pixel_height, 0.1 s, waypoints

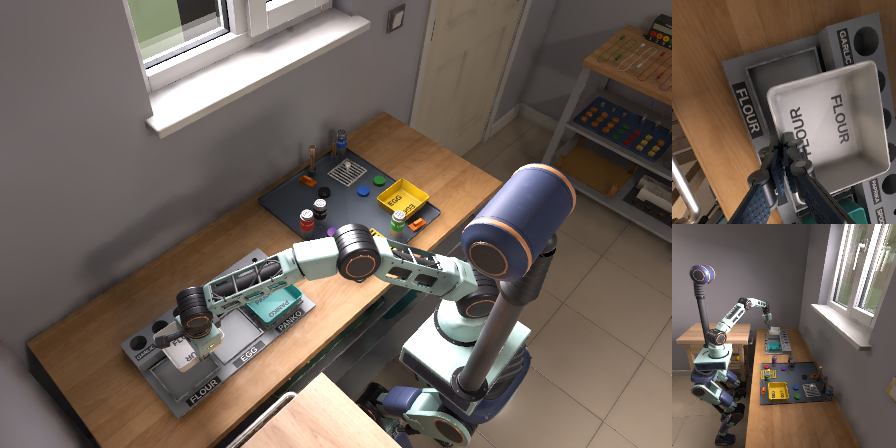R -290 1245 636, -11 98 13, -67 -17 72, 2. Base. Camera 1364, 3 76 65, 100 -4 0

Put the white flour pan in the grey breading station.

R193365101500497502498 B500500500
